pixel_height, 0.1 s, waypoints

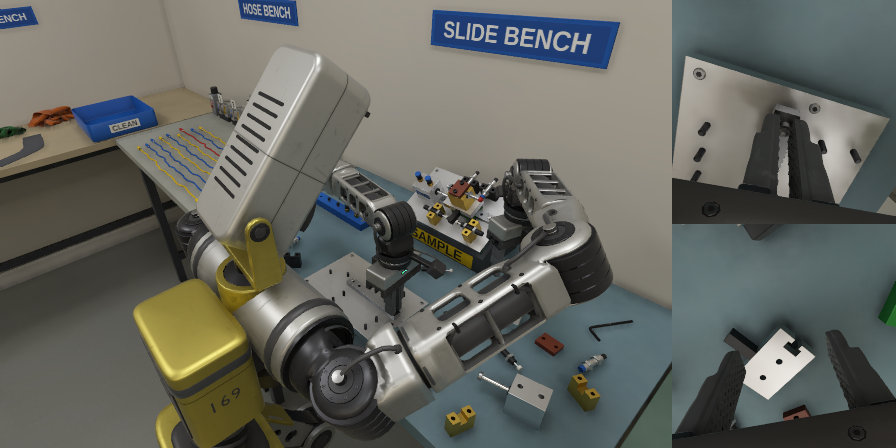R 329 572 672, 0 100 0, 94 0 34, 62. L 79 615 612, 0 100 0, -72 0 -69, 9. Base. Camera 659, -3 55 83, 100 6 0

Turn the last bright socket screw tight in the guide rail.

R509264087 L393305045500506500492 B500500500
